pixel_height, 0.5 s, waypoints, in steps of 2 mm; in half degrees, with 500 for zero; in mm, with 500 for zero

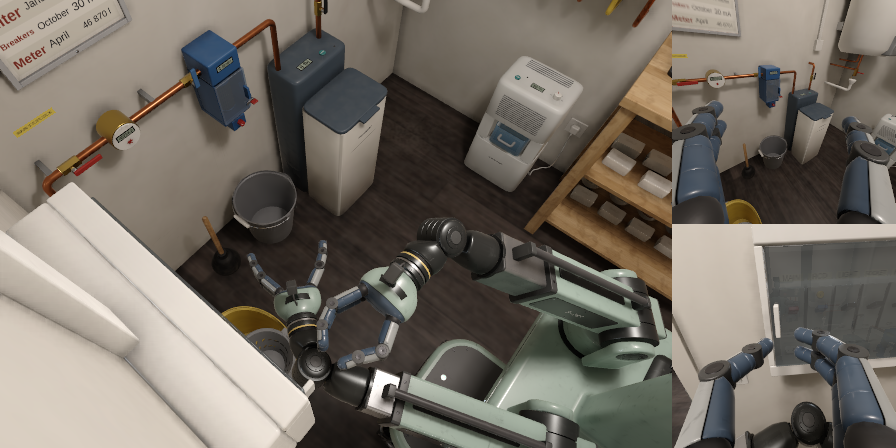R 9 640 146, -69 0 -73, -73 0 69, 23, tips 0 -21 146, 12 19 146, -12 19 146. L -88 856 390, -23 14 96, 97 -3 23, 126, tips 0 75 145, 12 -74 147, -12 -74 147. Camera 1951, 1 88 48, 100 -1 0

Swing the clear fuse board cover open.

R313383661500500500487t500508500i500494500m500494500 L287254547
